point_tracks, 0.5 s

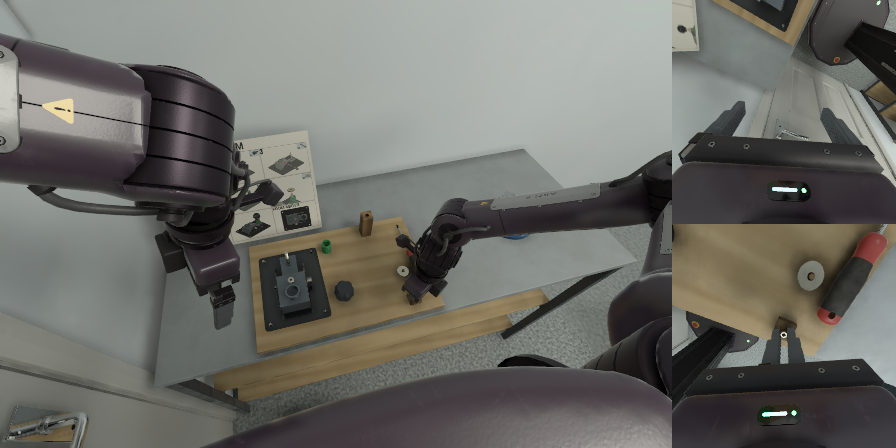R 207 181 742, 0 61 79, 73 -54 42, 9. L -184 86 410, -26 67 70, 56 69 -45, 110. Base. Head -17 52. Camera 750, 0 -61 -79
0: (427.7, 271.0, 0.647)
1: (412.1, 297.1, 0.736)
2: (419.2, 289.8, 0.748)
10: (200.4, 227.9, 0.326)
11: (223.1, 322.3, 0.380)
12: (190.2, 249.6, 0.439)
base: (0.000, 0.000, 0.000)
head: (-0.290, 0.913)

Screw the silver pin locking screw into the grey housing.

0: (421.7, 253.7, 0.594)
1: (407.7, 283.2, 0.684)
2: (411.8, 277.1, 0.694)
10: (200.5, 228.0, 0.326)
11: (223.2, 322.5, 0.380)
12: (190.3, 249.7, 0.439)
